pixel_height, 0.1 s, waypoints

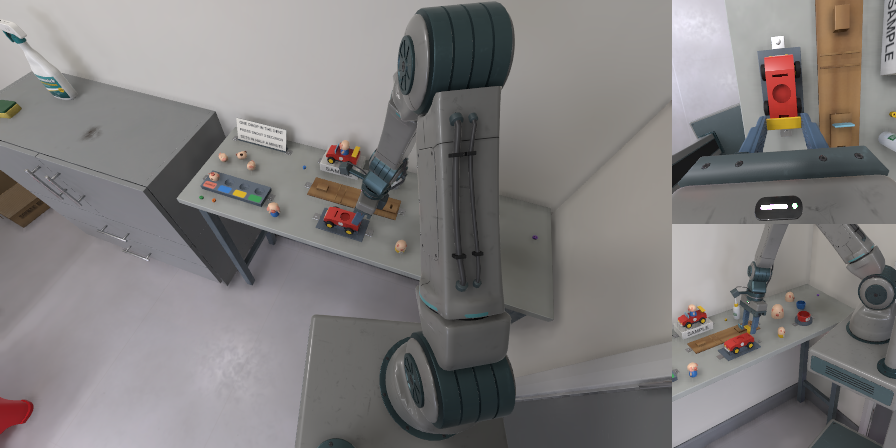R 66 706 493, -23 97 8, 34 0 94, 47. Base. Camera 788, 0 84 54, 100 0 0

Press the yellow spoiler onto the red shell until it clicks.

R357214076500500499490 B501500500
